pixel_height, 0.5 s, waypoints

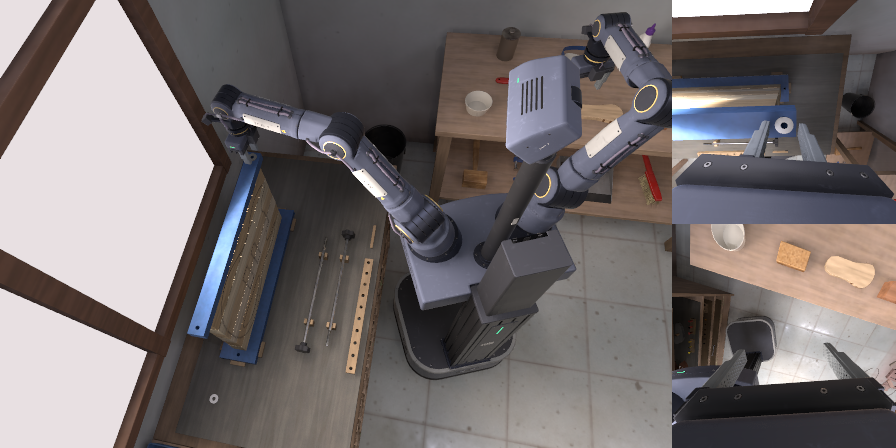R 630 1117 986, 0 100 0, 98 0 19, 110. L -357 1101 802, 0 100 0, 31 0 95, 40. Base. Camera 1517, -8 89 45, 100 9 0

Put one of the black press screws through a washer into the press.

R578088400 L269157418504536496527 B500500500
